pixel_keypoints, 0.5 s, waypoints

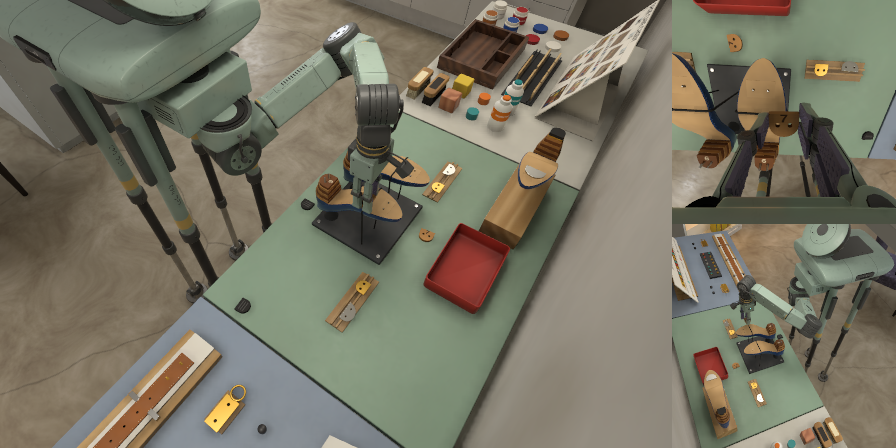R 71 -61 912, 1 58 82, -54 69 -48, 37. Base. Camera 1732, 0 -58 -82

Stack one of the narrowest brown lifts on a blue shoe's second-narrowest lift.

R497362586503410574491429582 B500500500
